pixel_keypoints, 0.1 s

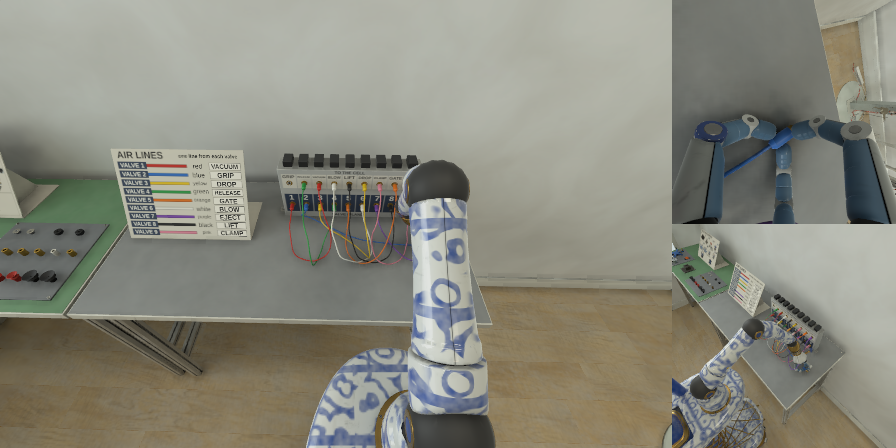R 336 71 930, 54 49 69, 57 39 -72, 20, tips 0 -18 133, 16 9 133, -15 9 133. Base. Head 0 48. Camera 1596, 0 -67 -74

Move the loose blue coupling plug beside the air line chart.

R586506501593528497601534505t500504500i495497500m505498500 B500500500
